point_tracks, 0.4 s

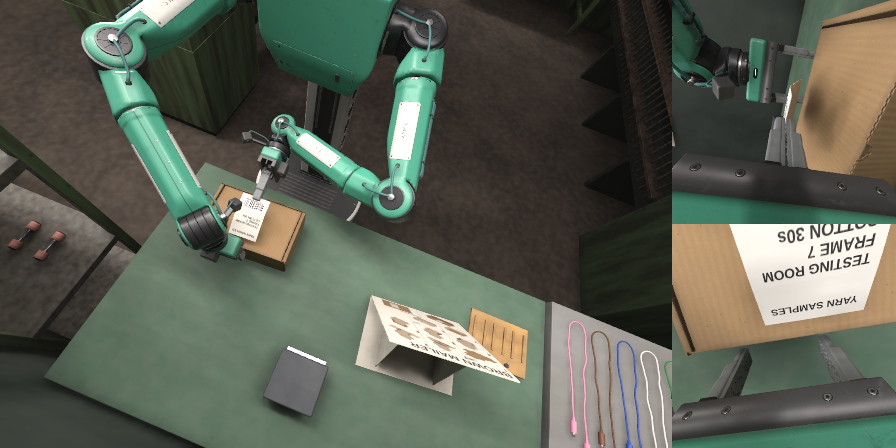R -294 72 801, -12 31 94, 94 34 1, 79. L -208 -73 797, -32 91 -26, -9 24 97, 0. Base. Camera 864, 15 -43 -89
0: (213.0, 238.3, 0.688)
1: (207.0, 243.8, 0.800)
2: (242.3, 256.2, 0.801)
10: (273.8, 157.0, 0.829)
11: (257.4, 196.8, 0.807)
12: (256.2, 194.3, 0.788)
base: (0.000, 0.000, 0.000)

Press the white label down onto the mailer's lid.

0: (213.9, 226.7, 0.657)
1: (214.6, 238.3, 0.768)
2: (236.1, 245.9, 0.769)
10: (272.5, 162.4, 0.858)
11: (258.2, 201.4, 0.837)
12: (257.1, 199.1, 0.817)
